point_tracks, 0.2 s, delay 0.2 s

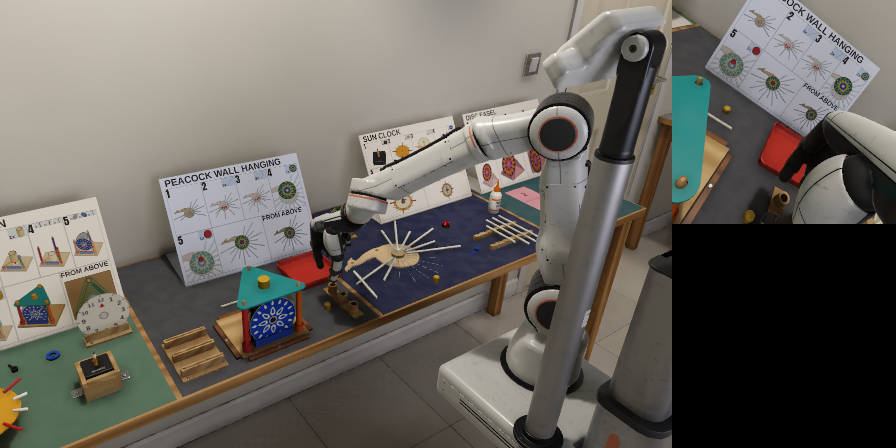R -24 112 1451, -4 88 48, -50 -43 75, 26, tips 21 33 177, 21 99 179, 9 62 105, -14 57 94, -30 56 85. Base. Camera 923, 2 -88 -48
0: (327.0, 225.7, 1.393)
1: (329.9, 271.9, 1.434)
2: (321.1, 262.9, 1.468)
3: (0.021, 0.033, 0.177)
4: (0.021, 0.099, 0.179)
5: (0.009, 0.062, 0.105)
6: (-0.014, 0.057, 0.094)
7: (-0.030, 0.056, 0.085)
base: (0.000, 0.000, 0.000)

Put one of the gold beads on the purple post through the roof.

0: (326.3, 242.1, 1.416)
1: (328.9, 287.1, 1.456)
2: (322.1, 277.6, 1.492)
4: (0.021, 0.099, 0.178)
7: (-0.030, 0.056, 0.084)
